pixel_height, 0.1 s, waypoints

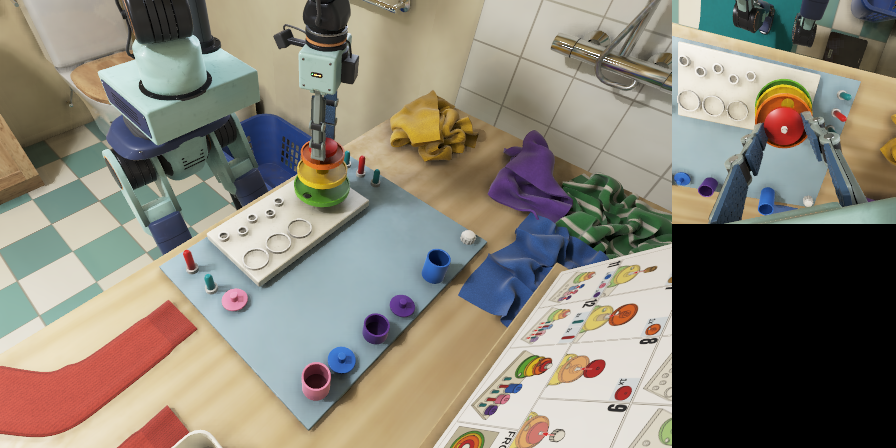R -3 461 636, 0 100 1, 28 -1 96, 51. Base. Camera 634, 3 74 68, 100 -4 0

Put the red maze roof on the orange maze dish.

R323139172500501500491 B500501500
